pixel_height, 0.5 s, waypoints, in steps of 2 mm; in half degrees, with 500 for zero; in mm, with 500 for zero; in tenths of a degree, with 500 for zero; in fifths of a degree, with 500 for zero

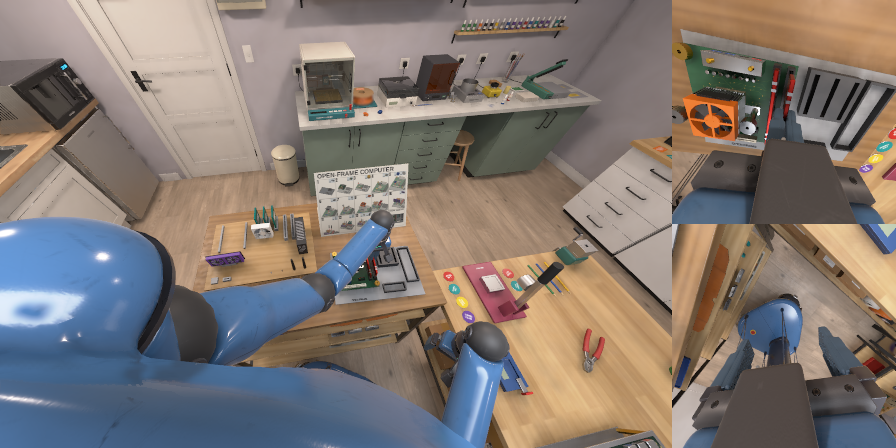R 317 748 96, 0 100 0, 82 0 -58, 94. L 150 795 456, -1 100 0, 99 1 12, 5. Base. Head 20 52. Camera 1733, 0 79 61, 100 0 0

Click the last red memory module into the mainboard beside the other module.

R445356493 L372255466500500500495 B500500500 E499500
